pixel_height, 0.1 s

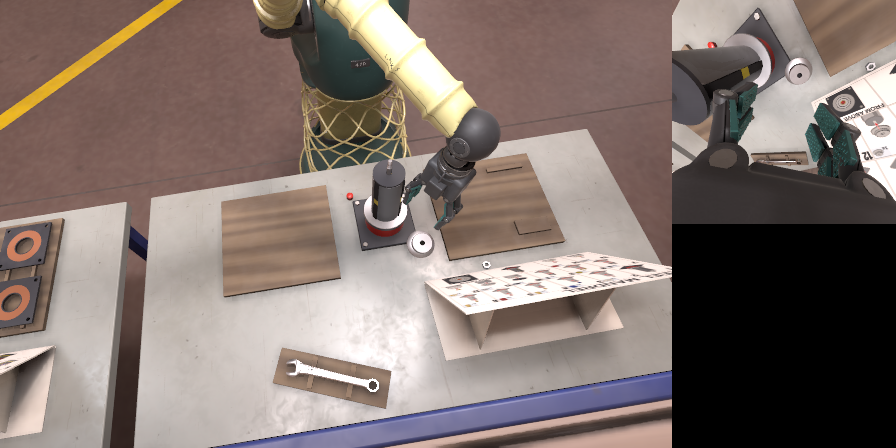R 152 780 432, -18 98 -3, 73 11 -68, 74. Base. Camera 993, -5 89 45, 100 6 0

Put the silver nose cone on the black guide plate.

R427211191500542503500 B500500500
